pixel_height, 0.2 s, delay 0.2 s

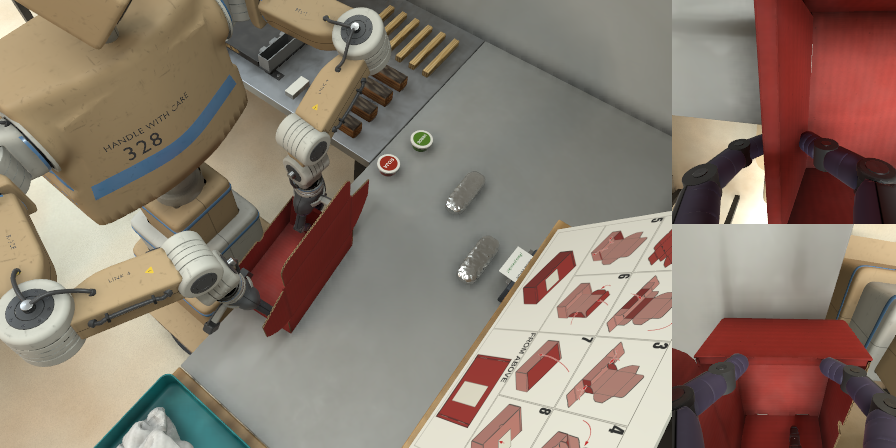R -169 974 355, 12 97 20, -83 -1 55, 60, tips 0 -38 146, 0 38 146. L -61 1028 570, 0 100 4, -51 3 -86, 19, tips 0 20 145, 0 -16 145. Base. Camera 1070, 0 88 48, 100 1 0

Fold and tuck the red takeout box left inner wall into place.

R253301084498499500501t500501500i500500502 L312216043492500505484t500484495i500517493 B500500500
